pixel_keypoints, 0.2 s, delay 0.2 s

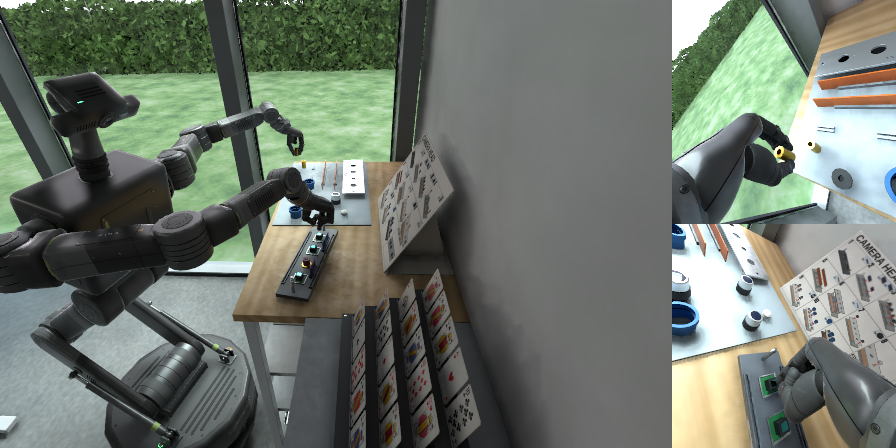R -52 11 1067, 2 84 55, 83 -32 46, 0, tips 21 44 80, 17 48 125, 6 43 74, -10 40 66, -22 39 59. L -179 -322 1554, 3 83 55, -75 38 -54, 9, tips 15 -35 124, 23 -59 126, 6 -58 125, -10 -43 56, -22 -42 51. Base. Camera 654, -3 -83 -55

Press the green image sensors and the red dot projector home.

R480454501t500500500i500500500m500500500r500500500l500500500 L457352500458392502461391497t502481493i498513495m500507497r500501500l500500500 B500500500
